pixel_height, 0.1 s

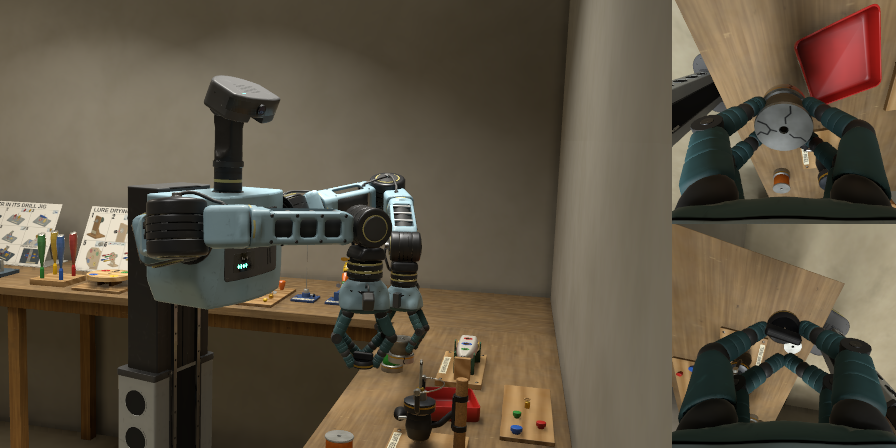R 55 369 1232, 0 100 0, -100 0 -5, 25, tips 18 -21 130, 19 20 131, -19 6 126, -19 -6 126. L 161 462 1650, 0 100 -1, 91 -1 -42, 34, tips 19 25 130, 19 -25 131, -19 -25 131, -19 24 130. Base. Camera 614, 0 12 99, 100 -3 0

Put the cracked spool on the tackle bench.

R361356246500500500485t500516494i500475489m500492497r500508497 L395350112501502500485t500485496i500523492m500522492r500478492 B500500500
